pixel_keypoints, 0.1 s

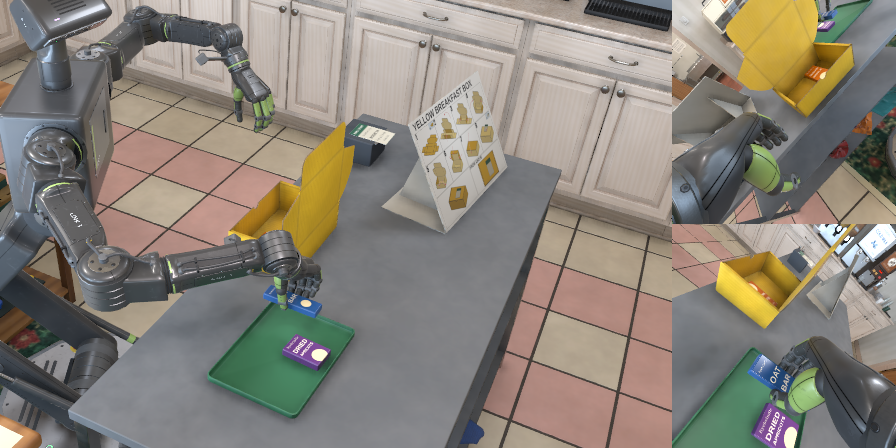R -95 150 1554, -8 81 58, 37 -52 77, 30, tips 16 24 124, 21 68 125, 4 68 125, -13 67 122, -27 65 109. L -228 -266 1985, -9 82 57, -75 -43 49, 52, tips 15 -13 124, 21 -80 126, 4 -80 125, -12 -81 121, -27 -83 110. Base. Camera 1946, 8 -81 -58

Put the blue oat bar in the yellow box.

R434523492428601496435587489t500511498i500493499m500497499r500498499l500500500 L414284500402339501423356499t500500500i500500500m500499500r500500500 B500500500
